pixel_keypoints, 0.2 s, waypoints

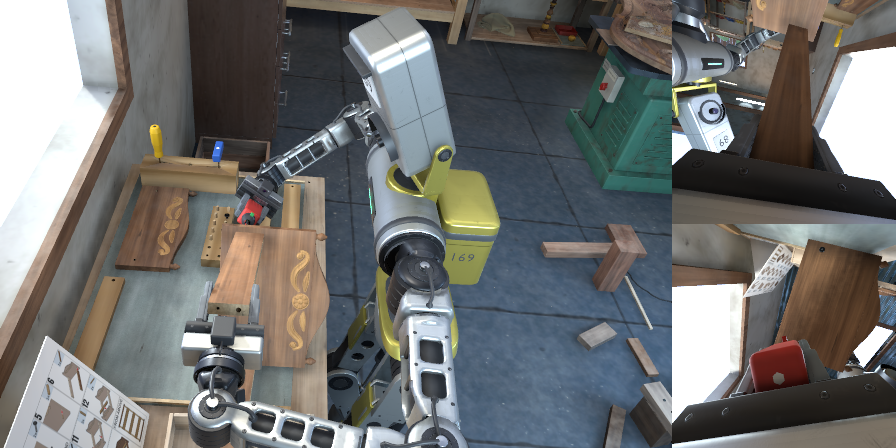R -212 -17 1450, -17 54 -82, 81 55 19, 42. L -161 106 924, -1 -70 71, -99 -7 -8, 60. Base. Camera 1166, 11 -74 -67

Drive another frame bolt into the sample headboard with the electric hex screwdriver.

R426453496404479496421497494 L387697503374596504419601503 B500500500
